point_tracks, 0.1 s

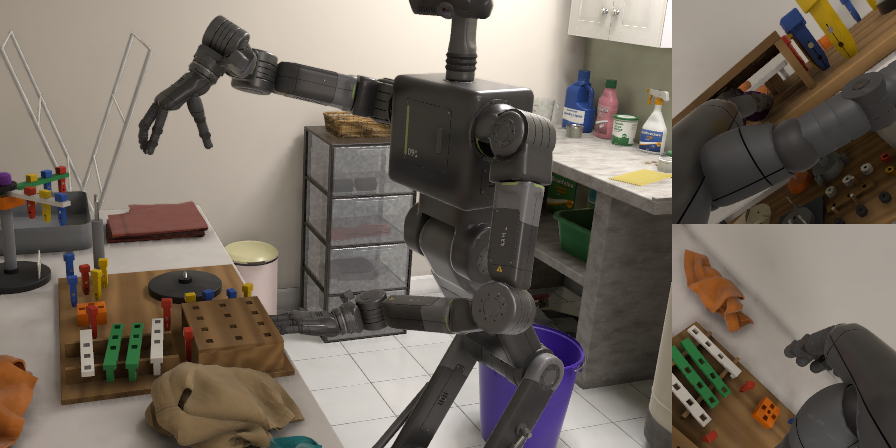R -299 -150 1507, -4 95 30, -86 13 -50, 96, tips 15 -12 123, 21 106 124, 4 106 125, -13 107 122, -28 104 102. L -122 273 1673, -62 78 9, 74 55 38, 96, tips 123 -19 42, 27 -131 110, 1 -157 97, -13 -131 110, -38 -123 85. Base. Camera 1542, 4 -95 -30
0: (176.4, 81.0, 1.470)
1: (206.5, 142.0, 1.535)
2: (148.3, 146.7, 1.478)
3: (0.015, -0.012, 0.123)
4: (0.021, 0.106, 0.124)
5: (0.004, 0.106, 0.125)
6: (-0.013, 0.107, 0.122)
7: (-0.028, 0.104, 0.102)
10: (312.6, 308.3, 1.663)
11: (298.3, 365.0, 1.695)
12: (256.1, 338.3, 1.651)
13: (0.123, -0.019, 0.042)
14: (0.027, -0.131, 0.110)
15: (0.001, -0.157, 0.097)
16: (-0.013, -0.131, 0.110)
17: (-0.038, -0.123, 0.085)
base: (0.000, 0.000, 0.000)

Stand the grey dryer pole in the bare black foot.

0: (176.3, 81.0, 1.470)
1: (206.5, 142.0, 1.535)
2: (148.2, 146.7, 1.478)
10: (315.9, 308.3, 1.666)
11: (302.2, 365.0, 1.699)
12: (259.9, 338.8, 1.655)
13: (0.123, -0.020, 0.042)
15: (0.003, -0.153, 0.102)
16: (-0.012, -0.130, 0.110)
